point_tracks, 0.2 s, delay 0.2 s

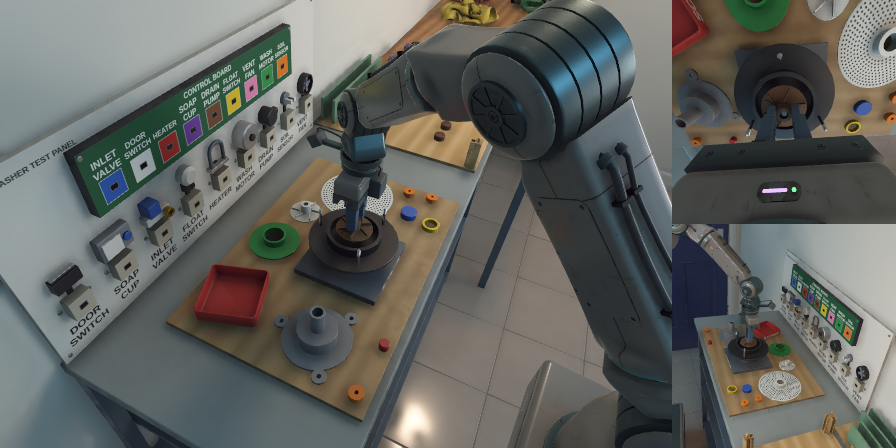R 35 -8 828, -4 72 69, 44 -61 66, 21. Base. Camera 1527, 4 -72 -69
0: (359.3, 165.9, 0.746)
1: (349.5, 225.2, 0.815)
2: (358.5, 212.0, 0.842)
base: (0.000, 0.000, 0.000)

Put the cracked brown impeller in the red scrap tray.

0: (355.3, 144.0, 0.710)
1: (347.9, 204.4, 0.786)
2: (352.5, 197.9, 0.799)
